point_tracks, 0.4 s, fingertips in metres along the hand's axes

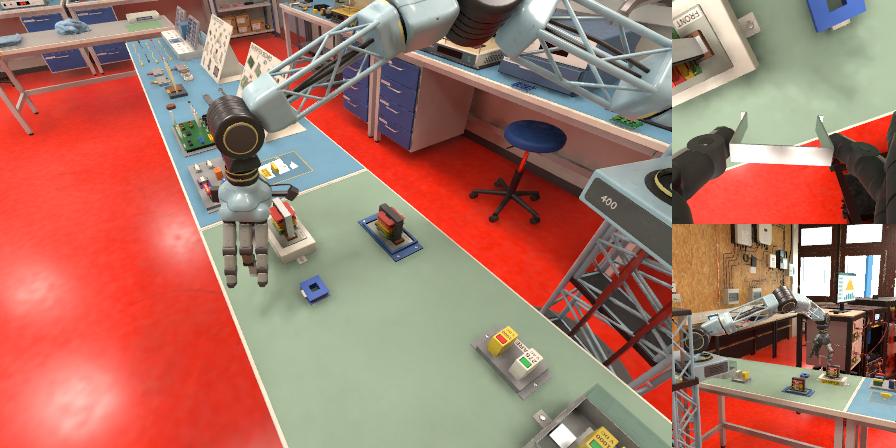R -185 42 733, -6 73 68, 6 68 -73, 80, tips 0 -55 176, 30 103 174, 0 48 178, -30 104 172. Base. Camera 653, -3 -73 -68
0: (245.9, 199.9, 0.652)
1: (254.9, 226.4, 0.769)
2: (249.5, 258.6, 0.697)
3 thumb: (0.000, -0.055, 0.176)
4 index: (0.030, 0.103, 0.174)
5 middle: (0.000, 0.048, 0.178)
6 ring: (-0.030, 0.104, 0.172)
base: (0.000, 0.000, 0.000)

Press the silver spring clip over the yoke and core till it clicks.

0: (286.4, 171.3, 0.633)
1: (275.7, 202.4, 0.741)
2: (276.5, 229.5, 0.683)
3 thumb: (0.000, -0.041, 0.175)
4 index: (0.030, 0.108, 0.170)
5 middle: (0.000, 0.028, 0.175)
6 ring: (-0.030, 0.100, 0.175)
